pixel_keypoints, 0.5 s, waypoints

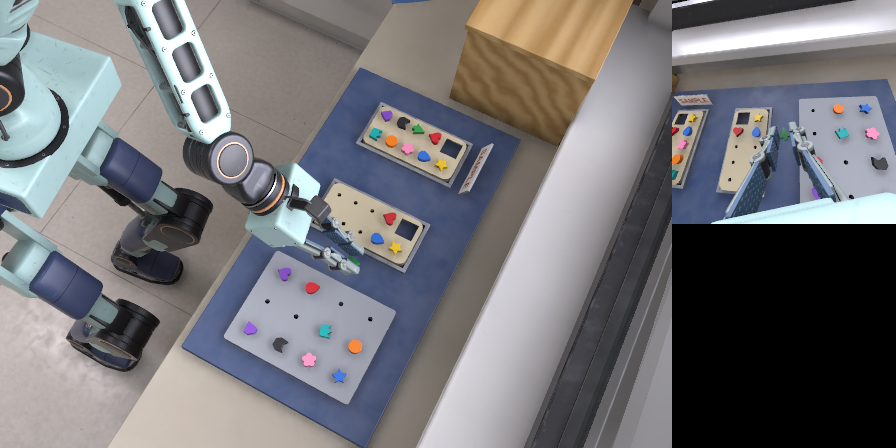R 17 47 1092, 57 47 67, -24 88 -41, 19. Camera 1098, 2 -41 -91

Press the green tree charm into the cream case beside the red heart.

R488389549532454537527470545
